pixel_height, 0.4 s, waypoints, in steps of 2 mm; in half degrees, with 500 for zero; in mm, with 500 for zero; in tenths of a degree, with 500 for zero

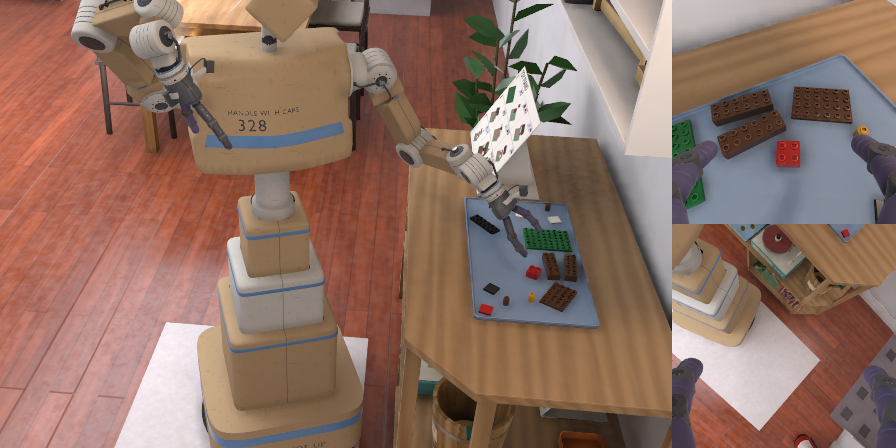R -249 772 1446, 39 92 8, 58 -18 -79, 126, tips 0 -74 146, 0 74 147. L 536 1164 1642, 65 68 -36, -48 0 -87, 109, tips 0 63 146, 0 -62 147. Base. Camera 2058, 1 57 82, 100 -2 0

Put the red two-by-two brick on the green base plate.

R209134643 L530244439499501499474t500490500i500517500 B500500500
